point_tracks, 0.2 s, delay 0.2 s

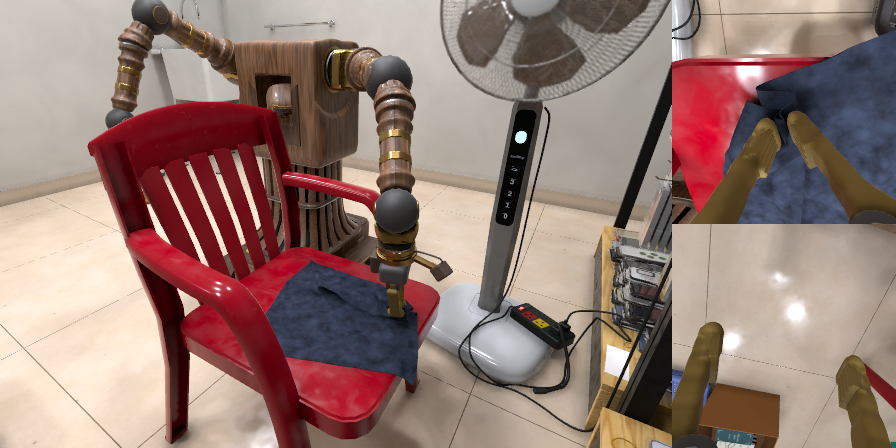R -577 -83 1066, 0 91 42, 83 23 -50, 100. L 117 156 699, 9 85 52, -31 52 -80, 9. Camera 826, 0 -91 -42
0: (128.2, 154.1, 1.015)
1: (127.0, 190.6, 1.096)
2: (149.9, 198.6, 1.035)
10: (395.6, 254.1, 0.636)
11: (394.7, 309.8, 0.687)
12: (397.4, 299.2, 0.710)

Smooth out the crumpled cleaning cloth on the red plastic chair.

0: (128.3, 154.1, 1.015)
1: (127.0, 190.6, 1.096)
2: (149.9, 198.6, 1.035)
10: (393.3, 251.9, 0.625)
11: (391.9, 311.6, 0.669)
12: (396.1, 295.5, 0.704)
